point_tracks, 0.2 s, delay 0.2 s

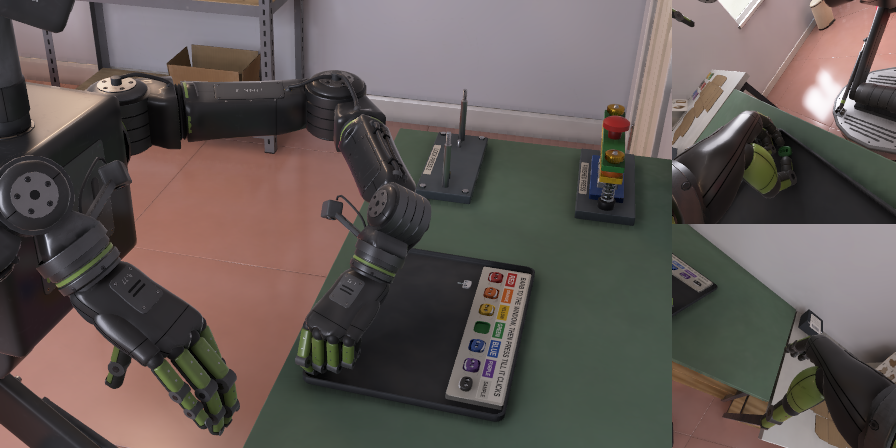R -154 155 860, 0 86 51, 94 17 -28, 96, tips 15 -12 123, 21 106 124, 4 106 125, -13 107 122, -28 104 102. L -6 187 1212, -1 87 50, 70 -35 63, 9, tips 18 -30 106, 18 -64 108, 6 -43 74, -10 -40 66, -21 -39 60. Base. Camera 789, 0 -86 -52
0: (156.6, 283.3, 0.799)
1: (114.7, 376.3, 0.877)
2: (226.2, 403.8, 0.844)
3: (0.015, -0.012, 0.123)
4: (0.021, 0.106, 0.124)
5: (0.004, 0.106, 0.125)
6: (-0.013, 0.107, 0.122)
7: (-0.028, 0.104, 0.102)
10: (331.1, 289.8, 1.152)
11: (337.8, 361.2, 1.221)
12: (322.3, 371.1, 1.203)
13: (0.018, -0.030, 0.106)
14: (0.018, -0.064, 0.108)
15: (0.006, -0.043, 0.074)
16: (-0.010, -0.040, 0.066)
17: (-0.021, -0.039, 0.060)
base: (0.000, 0.000, 0.000)

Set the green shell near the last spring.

0: (156.4, 283.1, 0.799)
1: (114.7, 376.2, 0.877)
2: (226.2, 403.6, 0.844)
10: (331.0, 289.7, 1.152)
11: (335.5, 362.5, 1.218)
12: (324.5, 369.5, 1.205)
13: (0.018, -0.034, 0.106)
14: (0.019, -0.057, 0.108)
15: (0.006, -0.044, 0.074)
17: (-0.021, -0.040, 0.060)
